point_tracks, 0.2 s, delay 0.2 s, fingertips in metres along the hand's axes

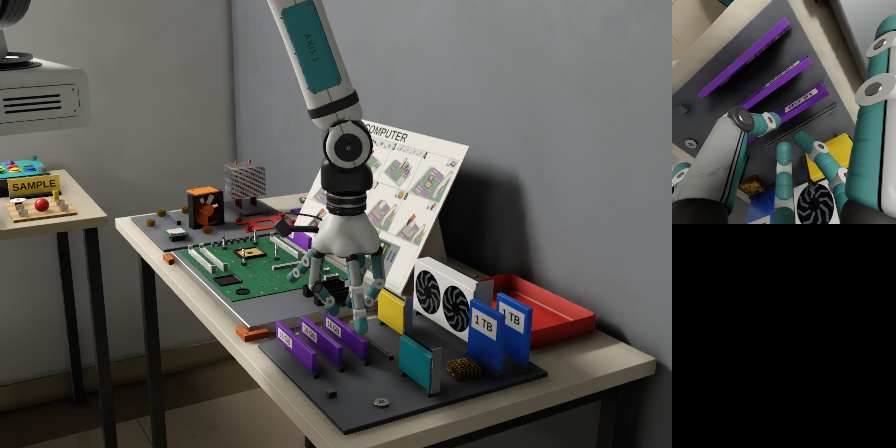R 15 123 1218, 0 96 29, 88 -14 45, 24, tips 0 -20 147, 112 -36 130, 12 16 146, -11 16 147, -112 -36 130. Base. Camera 555, 0 -96 -29
0: (345.3, 228.3, 1.182)
1: (332.2, 305.5, 1.208)
2: (357.1, 300.3, 1.227)
3 thumb: (0.000, -0.020, 0.147)
4 index: (0.112, -0.036, 0.130)
5 middle: (0.012, 0.016, 0.146)
6 ring: (-0.011, 0.016, 0.147)
7 little: (-0.112, -0.036, 0.130)
base: (0.000, 0.000, 0.000)

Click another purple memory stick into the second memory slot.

0: (345.3, 237.7, 1.187)
1: (332.7, 314.7, 1.211)
2: (357.6, 309.3, 1.231)
3 thumb: (0.000, -0.019, 0.147)
4 index: (0.113, -0.037, 0.128)
5 middle: (0.011, 0.016, 0.147)
6 ring: (-0.011, 0.015, 0.146)
7 little: (-0.113, -0.037, 0.128)
